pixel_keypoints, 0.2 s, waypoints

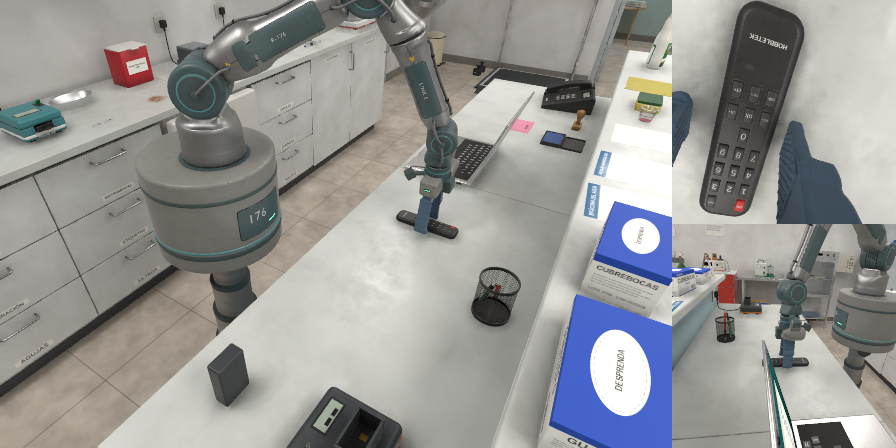R 268 -25 1206, 5 75 66, 53 -58 62, 69. Camera 1613, 0 -81 -59

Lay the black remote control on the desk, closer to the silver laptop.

R597438500588501504598479496
